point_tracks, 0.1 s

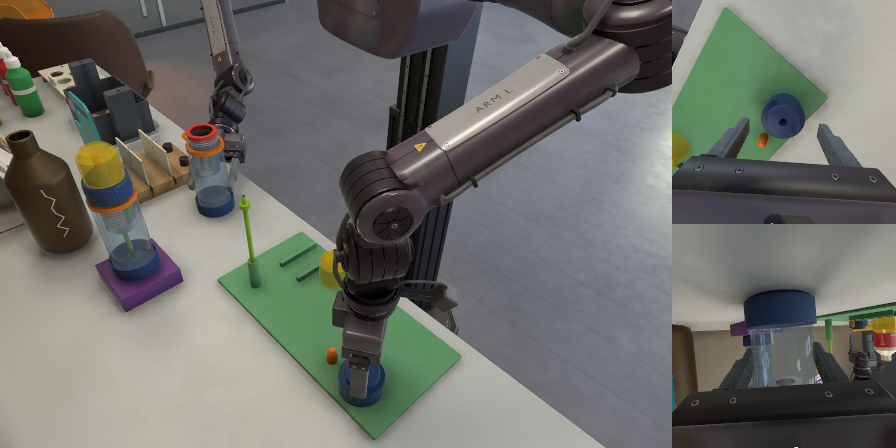R -260 -83 1001, -5 87 -49, 100 4 -3, 70. L 41 186 666, -1 76 65, -23 63 -74, 87. Base. Camera 1454, 1 -76 -65
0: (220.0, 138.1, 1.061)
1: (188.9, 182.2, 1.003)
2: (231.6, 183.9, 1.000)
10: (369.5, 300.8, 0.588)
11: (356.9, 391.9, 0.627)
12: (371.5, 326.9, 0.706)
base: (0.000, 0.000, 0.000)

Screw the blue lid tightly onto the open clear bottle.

0: (219.8, 138.4, 1.060)
1: (191.1, 182.7, 1.002)
2: (229.2, 184.1, 1.000)
10: (367.3, 304.0, 0.592)
11: (354.8, 394.2, 0.631)
12: (369.6, 329.3, 0.710)
